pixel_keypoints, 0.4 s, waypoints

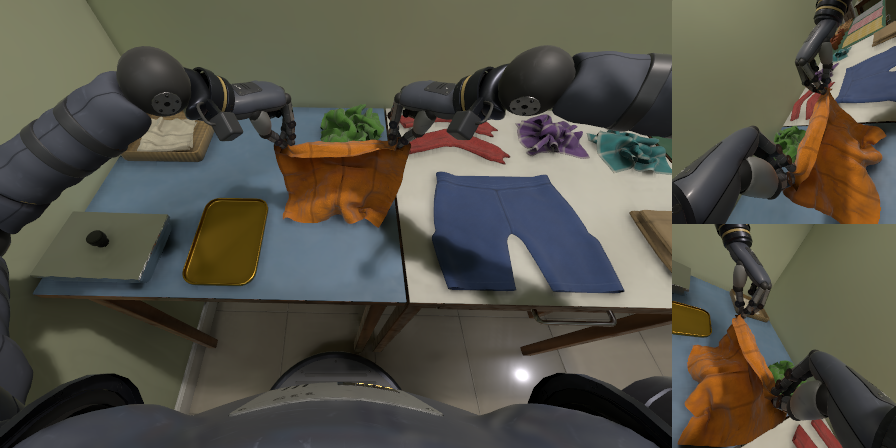R 115 -159 509, -19 37 91, -68 -72 16, 0, tips 15 39 125, 25 49 125, 7 51 127, -10 43 56, -22 42 51. L -93 -159 509, 19 37 91, -69 71 -15, 0, tips 15 -38 125, 24 -49 125, 3 -47 125, -10 -43 56, -22 -42 51. Base. Head 0 57. Camera 516, 0 -54 -84

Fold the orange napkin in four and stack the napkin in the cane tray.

R581301629558375603552366603t502520493i496491496m499490494r500500500l501499500 L430300630451376604457366603t503476491i497511495m502509495r500500500l501501500 B500500500
